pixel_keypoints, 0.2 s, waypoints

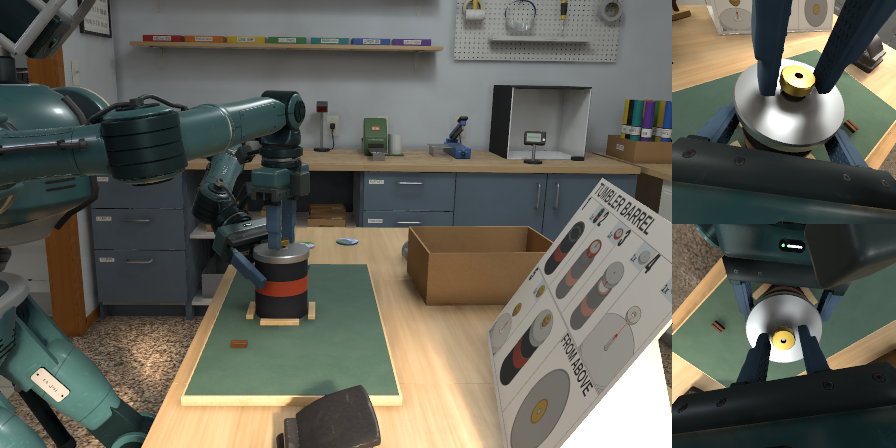R -90 24 1011, -2 97 23, 41 -20 89, 34. L -91 82 1025, 66 57 -49, -68 18 -71, 88. Base. Camera 408, 1 -97 -24

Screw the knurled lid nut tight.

R445413499445527498446515502 L403510500422582503466561497 B500500500
